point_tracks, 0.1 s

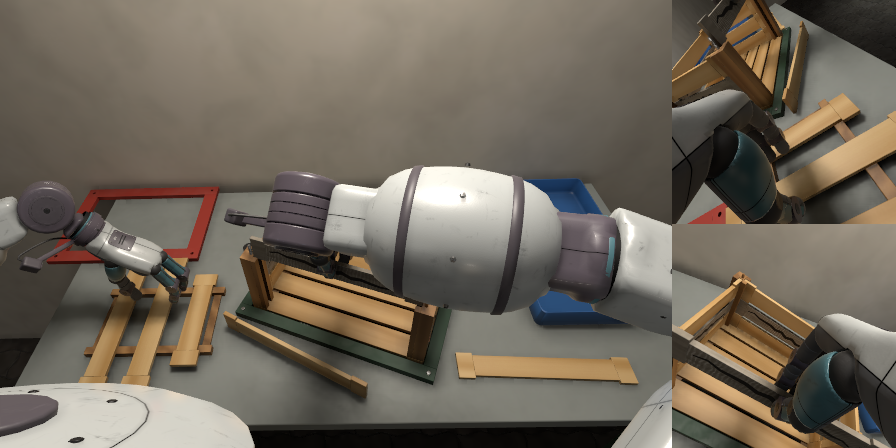R -6 66 718, 3 71 70, 38 -66 65, 3, tips 21 45 153, 30 68 155, 6 68 154. L -367 139 864, 3 71 71, -100 2 3, 57, tips 22 -19 153, 30 -97 154, 6 -97 155. Base. Camera 764, -3 -71 -71
0: (328.6, 209.8, 0.634)
1: (328.8, 266.9, 0.711)
2: (333.9, 257.2, 0.726)
3: (0.021, 0.045, 0.153)
4: (0.030, 0.068, 0.155)
5: (0.006, 0.068, 0.154)
10: (131.5, 252.8, 0.779)
11: (134.6, 292.2, 0.865)
12: (172.5, 291.5, 0.863)
13: (0.022, -0.019, 0.153)
14: (0.030, -0.097, 0.154)
15: (0.006, -0.097, 0.155)
base: (0.000, 0.000, 0.000)

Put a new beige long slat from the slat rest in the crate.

0: (330.2, 191.9, 0.613)
1: (330.5, 252.3, 0.690)
2: (335.3, 243.7, 0.704)
3: (0.023, 0.063, 0.147)
4: (0.029, 0.055, 0.150)
5: (0.006, 0.063, 0.152)
10: (131.2, 252.6, 0.778)
11: (134.2, 292.0, 0.864)
12: (172.3, 291.3, 0.862)
13: (0.021, -0.018, 0.153)
14: (0.030, -0.097, 0.155)
15: (0.006, -0.096, 0.154)
